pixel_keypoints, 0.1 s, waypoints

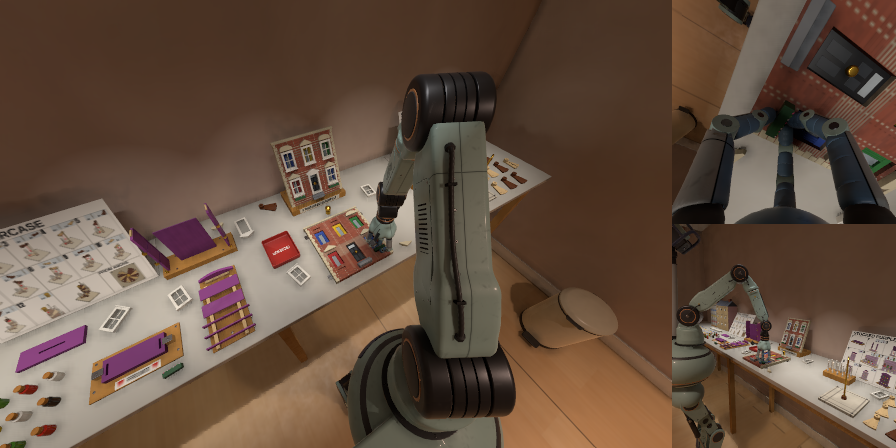R 162 84 850, 0 69 73, -50 -63 60, 12, tips 0 -19 147, 9 8 144, -9 8 145. Base. Camera 745, 0 -63 -78

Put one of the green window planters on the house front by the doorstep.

R546499500545538496538526504t500498500i503501500m496501500 B501499500
